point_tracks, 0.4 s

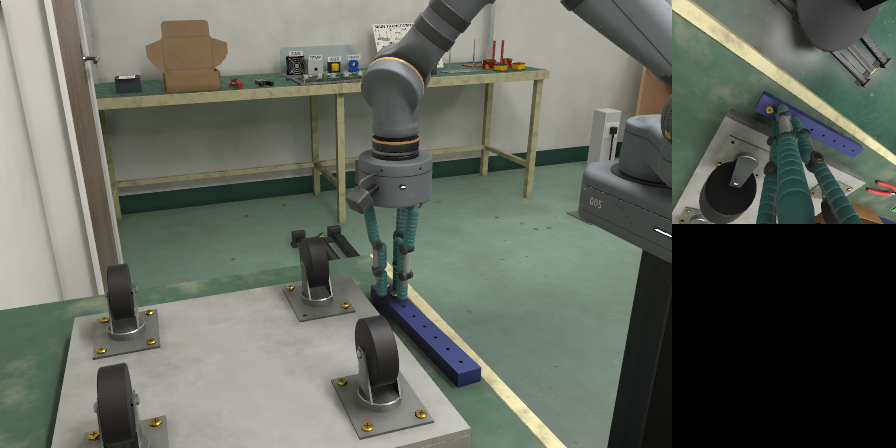R 86 91 867, 3 93 36, 99 -6 9, 20. Base. Camera 1215, -2 -93 -36
0: (393.8, 208.2, 0.824)
1: (379.7, 285.9, 0.866)
2: (406.3, 284.0, 0.869)
base: (0.000, 0.000, 0.000)

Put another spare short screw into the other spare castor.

0: (394.1, 211.2, 0.825)
1: (380.0, 288.6, 0.867)
2: (406.5, 286.7, 0.870)
